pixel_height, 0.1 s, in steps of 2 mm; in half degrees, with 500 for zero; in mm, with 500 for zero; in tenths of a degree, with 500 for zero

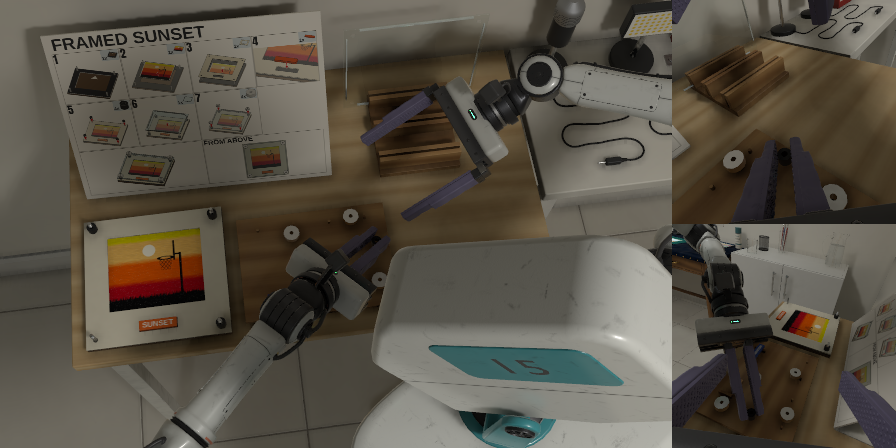R 80 1153 559, -81 44 -38, -42 0 91, 128. L 63 1288 506, 52 55 66, 78 0 -62, 15. Base. Camera 2131, 0 92 38, 100 0 0

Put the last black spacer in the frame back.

R389174489 L361240430500495500497 B500500500
